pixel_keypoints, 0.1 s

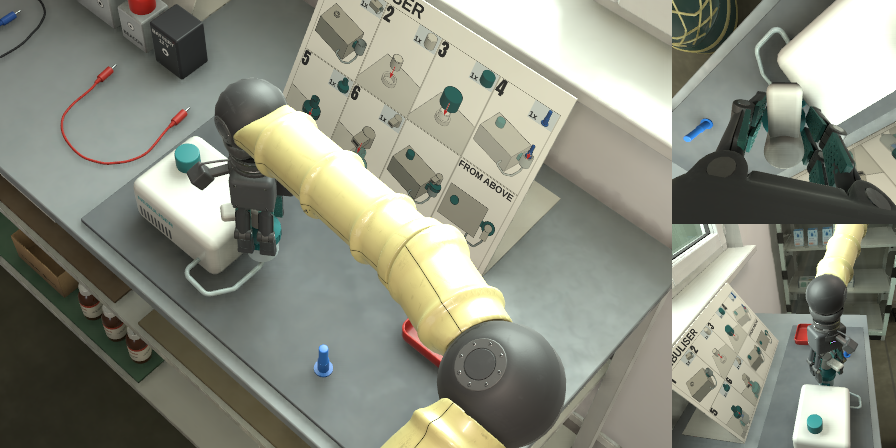R -102 1 1514, -1 56 83, 13 -82 56, 52. Camera 1366, 1 -57 -82

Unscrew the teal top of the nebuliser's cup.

R420421501431528503418475498
